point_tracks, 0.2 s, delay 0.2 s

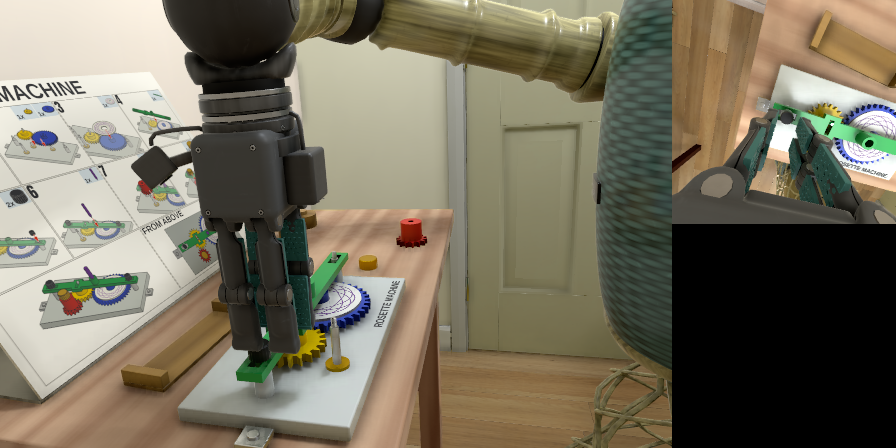R -49 72 410, 8 95 29, 25 -30 92, 26. Camera 268, -8 -95 -29
0: (253.2, 164.2, 0.375)
1: (261.3, 329.9, 0.389)
2: (282.7, 302.6, 0.431)

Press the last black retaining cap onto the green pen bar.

0: (253.0, 134.4, 0.410)
1: (260.2, 287.4, 0.423)
2: (280.0, 266.1, 0.466)
